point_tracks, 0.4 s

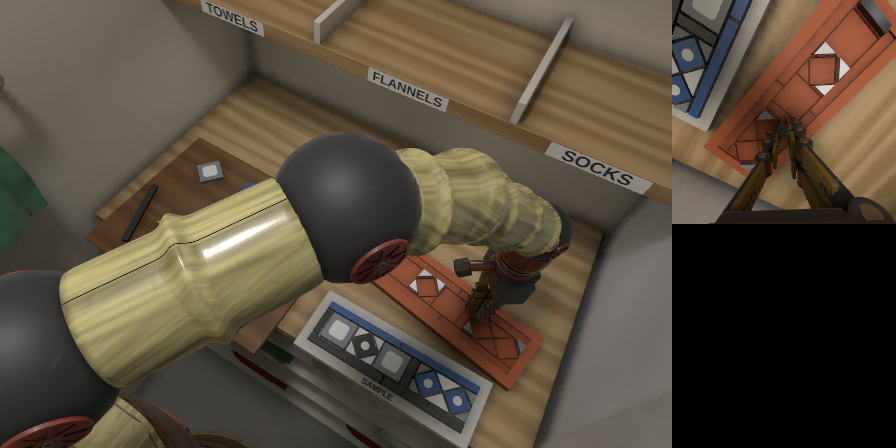R 275 163 874, -4 56 83, -4 -83 56, 11. Base. Camera 845, 3 -56 -83
0: (500.8, 280.1, 0.774)
1: (481.3, 316.2, 0.865)
2: (477.8, 301.2, 0.882)
base: (0.000, 0.000, 0.000)

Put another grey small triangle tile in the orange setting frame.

0: (500.7, 281.1, 0.777)
1: (482.1, 320.8, 0.864)
2: (476.9, 298.4, 0.889)
